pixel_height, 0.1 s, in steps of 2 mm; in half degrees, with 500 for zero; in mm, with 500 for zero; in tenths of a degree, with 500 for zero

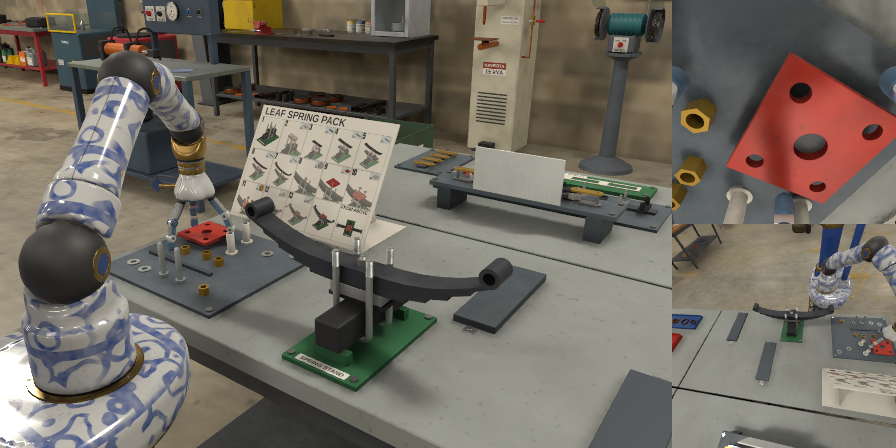R -324 551 1312, 1 100 -1, 64 0 77, 140, tips 0 -78 147, 68 39 146, -68 39 147. Base. Camera 1441, -1 38 93, 100 2 0

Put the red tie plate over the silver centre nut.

R198233446500500500486t500506500i492495500m506496500
